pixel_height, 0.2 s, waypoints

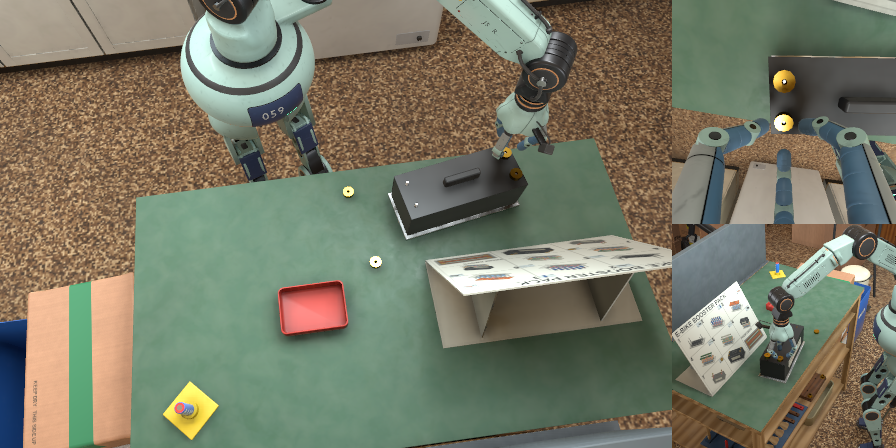R 334 951 587, 0 100 0, -98 0 20, 39, tips 0 -28 147, 24 14 146, -24 14 147. Base. Camera 1097, -3 92 39, 100 3 0

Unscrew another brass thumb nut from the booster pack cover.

R506148130500499500499t500502500i499499500m501499500 B500500500
